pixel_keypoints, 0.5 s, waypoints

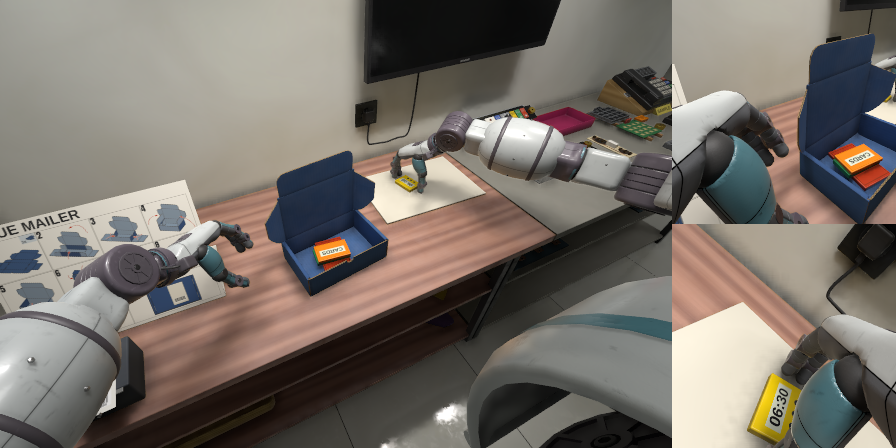R 244 -148 1110, 3 71 70, -60 -55 58, 91, tips 21 2 153, 30 113 155, 6 113 154. L -199 81 698, 51 46 73, 13 79 -59, 70, tips 22 -13 153, 30 -103 154, 6 -103 154. Base. Camera 697, -4 -72 -69

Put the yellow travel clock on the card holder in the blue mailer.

R575389502582446505560424500t500505500i500494500m500495500 L360519502405583501407529501t500500500i500500500m500500500 B500500500
